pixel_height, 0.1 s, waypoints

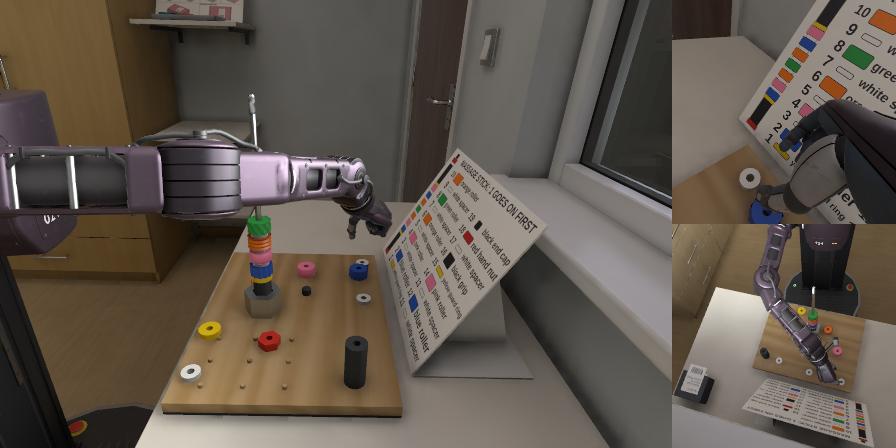R 67 354 742, -18 92 35, 90 0 44, 25, tips 13 13 104, 13 65 105, 5 36 62, -8 34 55, -18 33 50. Base. Camera 472, 1 41 91, 100 -2 0

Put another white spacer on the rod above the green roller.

R368244079499502500499t499499500i500500500m500500500r500500499l500500499 B500500500
